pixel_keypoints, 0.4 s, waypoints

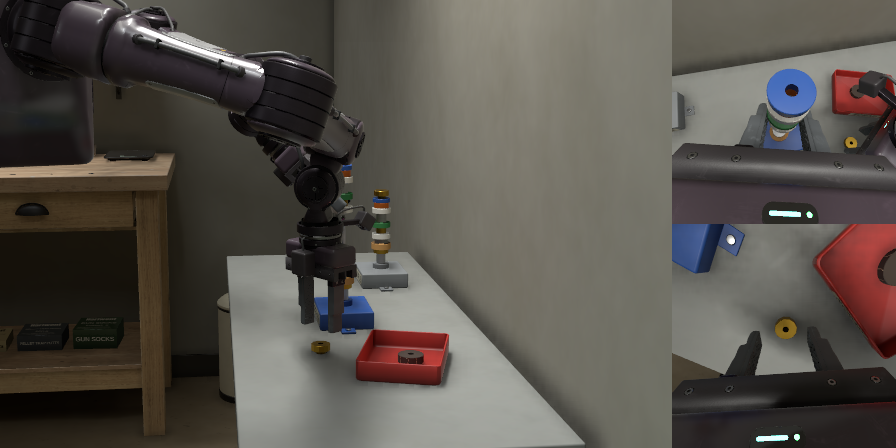R -23 146 1504, 1 98 20, 68 14 -72, 52. L 7 -37 1642, 69 72 1, -17 18 -97, 34. Base. Camera 467, 0 -98 -18

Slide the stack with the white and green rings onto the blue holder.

R483527500468635499499649499 L452388500501466510504463490
